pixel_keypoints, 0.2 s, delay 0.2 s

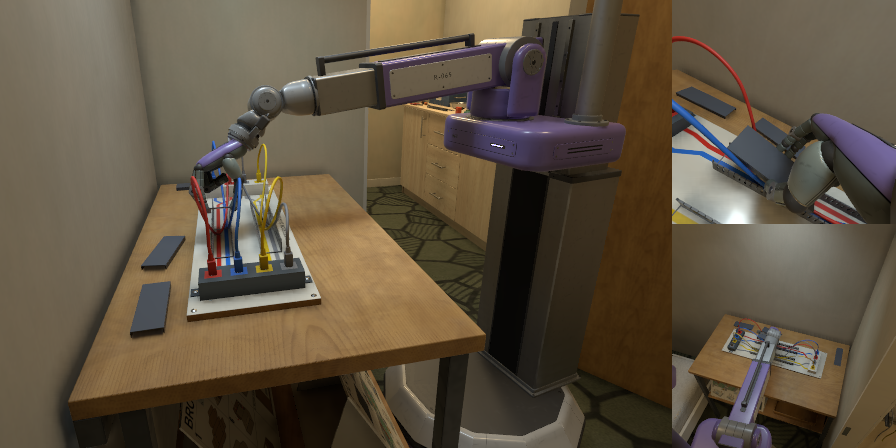R -237 -37 895, 7 100 5, -97 8 -24, 38, tips 16 17 122, 24 71 123, 6 70 123, -8 29 64, -17 31 56. Base. Camera 349, 0 -94 -35

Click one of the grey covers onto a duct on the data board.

R377395513393482511370484515t503529491i499486497m499485495r500500499l500500501 B500500500
